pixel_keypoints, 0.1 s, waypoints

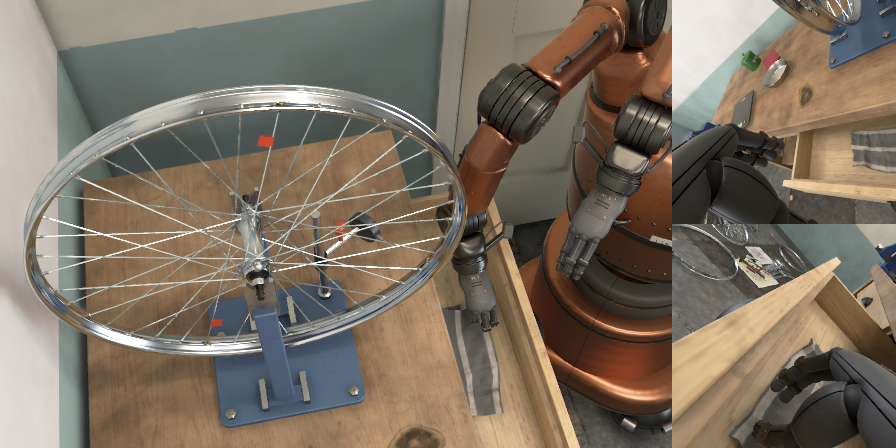R 281 169 1656, 14 52 84, 19 82 -54, 28, tips 13 20 104, 20 60 105, 5 60 105, -8 34 55. L 372 31 1343, 5 55 83, 57 -70 43, 81, tips 13 10 103, 18 -89 104, 3 -89 105, -11 -90 102. Camera 2245, -5 -55 -83

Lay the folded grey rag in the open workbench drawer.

R646595508643619508651656507t500498501i500500501m500501500r500500501 L755462500
